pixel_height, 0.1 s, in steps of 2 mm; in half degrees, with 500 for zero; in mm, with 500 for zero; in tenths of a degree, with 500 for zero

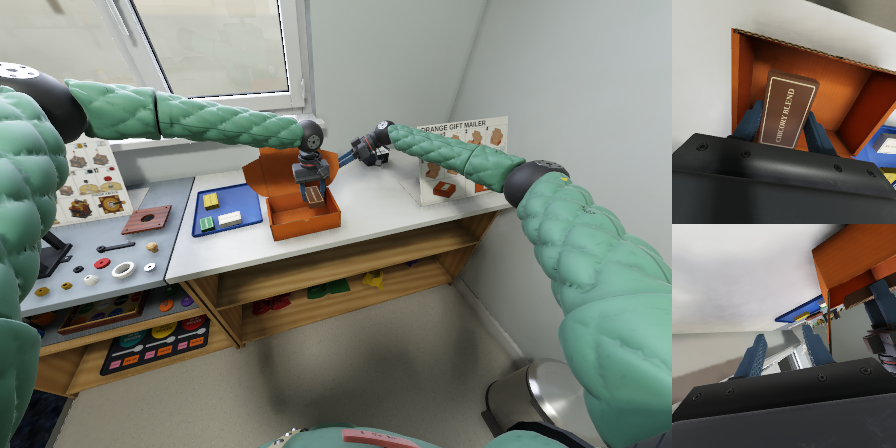R 14 437 833, -84 52 -12, 3 -18 -98, 50. L -79 463 642, 0 100 1, -95 0 -31, 54. Base. Camera 1346, 0 68 73, 100 0 0

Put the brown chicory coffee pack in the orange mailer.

R339162454500500500500 L312196439500500500498 B500500500
